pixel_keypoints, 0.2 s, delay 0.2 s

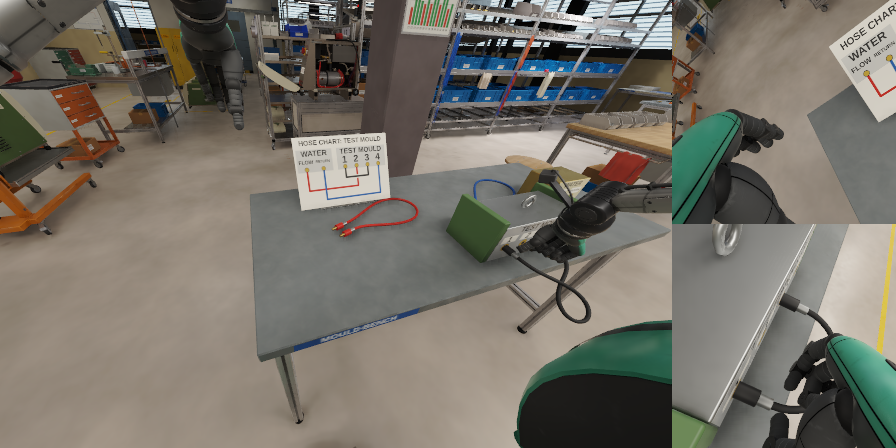R 488 72 577, -32 60 73, 92 2 39, 12, tips 17 28 106, 18 66 108, 7 43 74, -10 40 66, -22 39 60. L -179 -200 406, -4 78 62, 34 59 -73, 96, tips 15 12 123, 21 -106 124, 4 -106 125, -13 -107 122, -28 -104 102. Base. Camera 1312, 4 -78 -62

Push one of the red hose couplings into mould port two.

R750504457689543465699543472t500500500i500500500m500500500r500500499l500500500 L383203498 B500500500
